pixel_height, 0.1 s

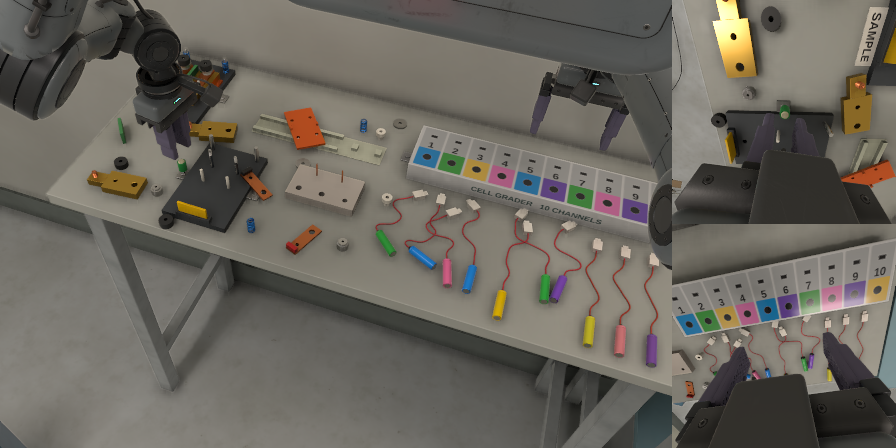R 374 633 718, 0 100 0, 94 0 -33, 94. L -259 744 790, 0 100 0, 48 0 88, 25. Base. Camera 819, 2 77 64, 100 -2 0

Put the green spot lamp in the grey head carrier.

R570130185 L175142075500500500500 B500500500
